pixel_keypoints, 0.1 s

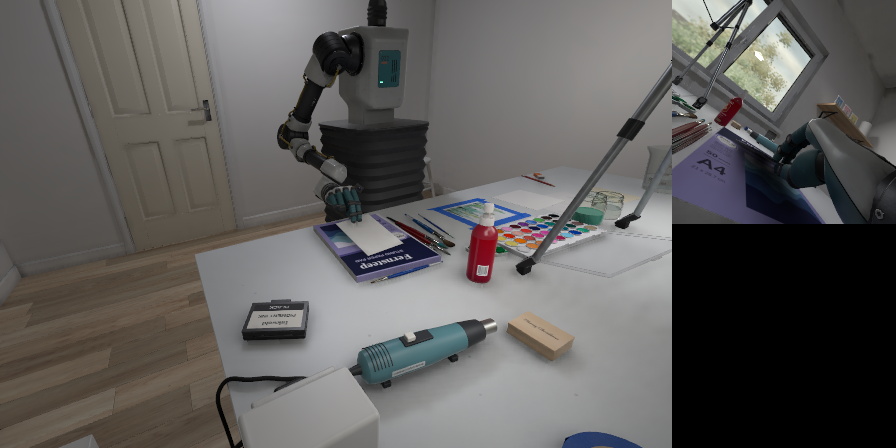R 51 -13 850, 28 82 -51, 13 -56 -82, 0, tips 15 40 124, 24 52 125, 6 52 125, -10 43 56, -22 42 51. Camera 1108, -4 -92 -39

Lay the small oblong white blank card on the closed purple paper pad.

R505445501517499508519494508t500506498i500498499m500497499r500500500l500500500
